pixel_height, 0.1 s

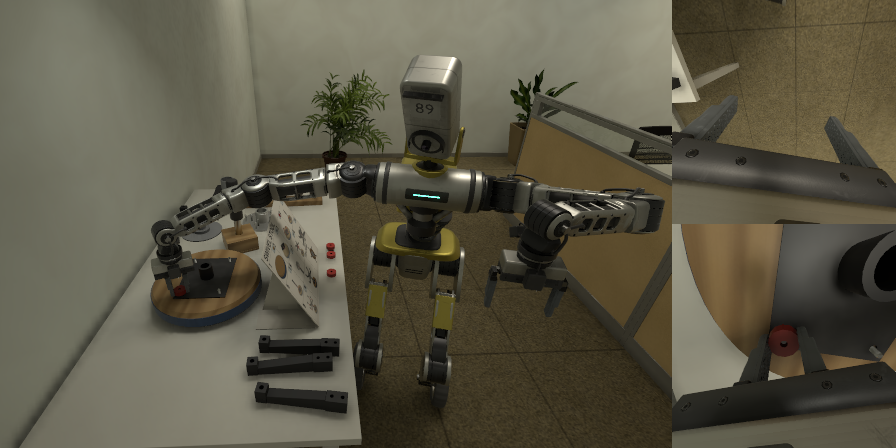R -482 758 879, 0 100 0, 90 0 44, 33. L 391 536 580, 0 100 0, 97 0 -23, 110. Base. Camera 839, 0 51 86, 100 -1 0

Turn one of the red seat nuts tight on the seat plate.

R179289082500552500495 L517304304 B500500500
